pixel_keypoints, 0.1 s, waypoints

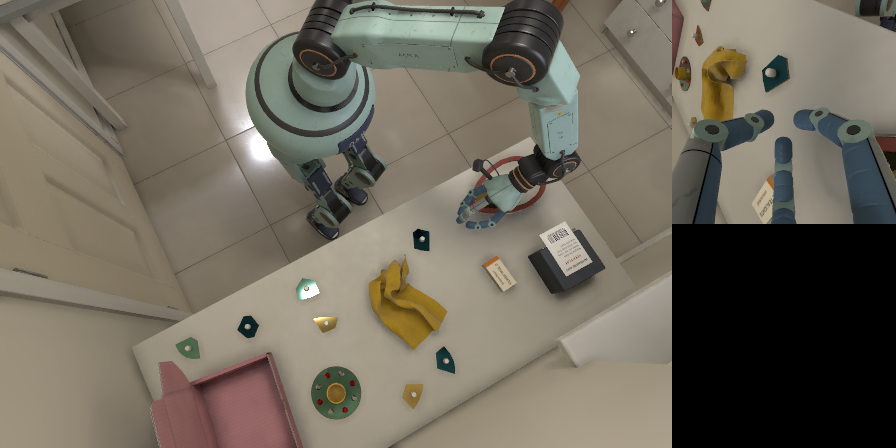R 319 -15 1143, -61 52 59, 64 -12 76, 22, tips 0 -19 147, 17 9 146, -17 9 146. Base. Camera 1933, 0 -26 -97

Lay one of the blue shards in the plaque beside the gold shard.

R654474498610506506617505500t500501499i500500500m500500500 B500500500
